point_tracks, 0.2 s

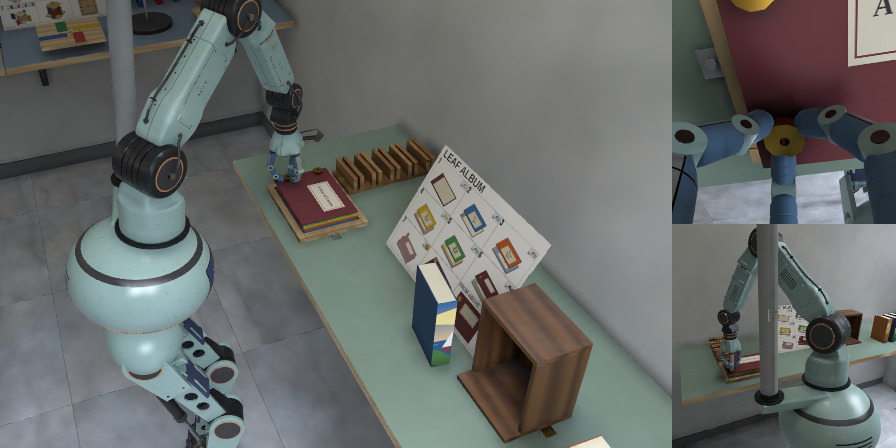R -132 -133 2049, 0 79 61, -28 59 -76, 19, tips 0 -17 146, 15 8 146, -17 9 146. Base. Camera 1198, 0 -79 -61
0: (285.5, 138.1, 1.976)
1: (289.7, 171.5, 2.064)
2: (285.0, 179.1, 2.034)
3: (0.000, -0.017, 0.146)
4: (0.015, 0.008, 0.146)
5: (-0.017, 0.009, 0.146)
base: (0.000, 0.000, 0.000)

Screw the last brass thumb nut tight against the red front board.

0: (284.9, 138.1, 1.976)
1: (288.3, 172.9, 2.058)
2: (285.4, 177.7, 2.039)
3: (0.000, -0.004, 0.140)
4: (-0.004, 0.005, 0.137)
5: (-0.001, -0.003, 0.136)
